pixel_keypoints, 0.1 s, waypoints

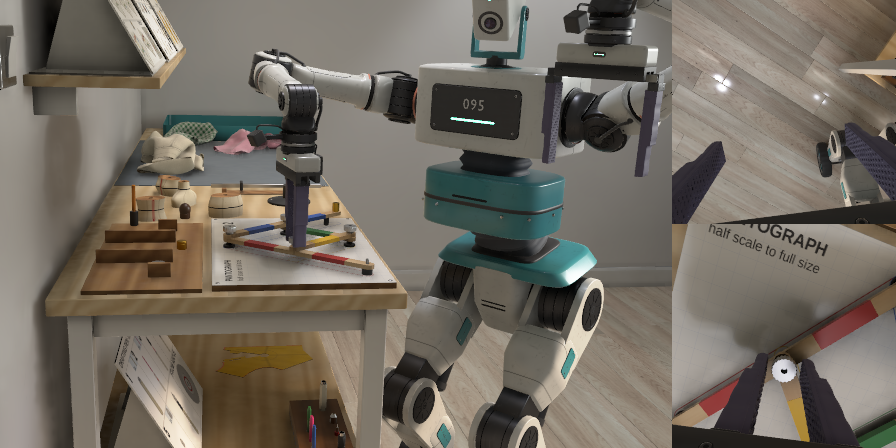R -76 26 1516, -4 97 25, -35 -24 91, 35. L 374 -91 1155, -4 97 24, -76 -18 62, 128. Base. Camera 452, 3 -97 -24

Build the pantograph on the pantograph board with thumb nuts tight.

R460427500467524502452514498 L764281500 B500500500
